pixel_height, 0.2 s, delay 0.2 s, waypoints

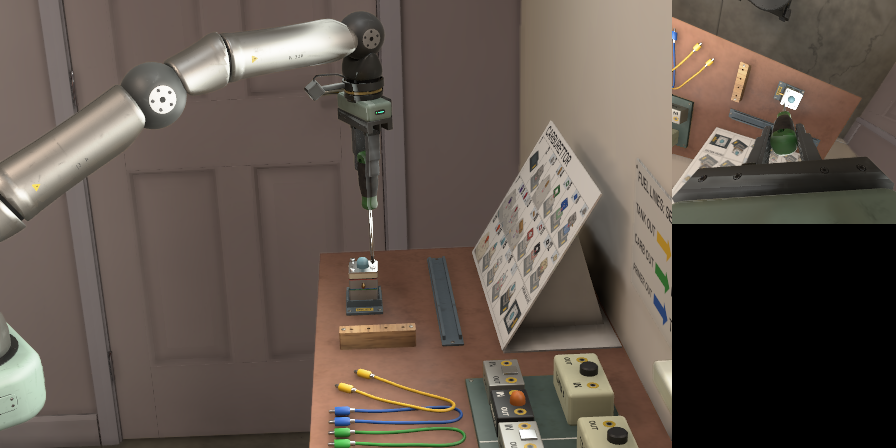R 23 581 1814, 0 100 1, -44 0 90, 33. Base. Camera 845, -2 35 94, 100 5 0

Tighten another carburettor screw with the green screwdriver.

R367165264500391499493 B500500500
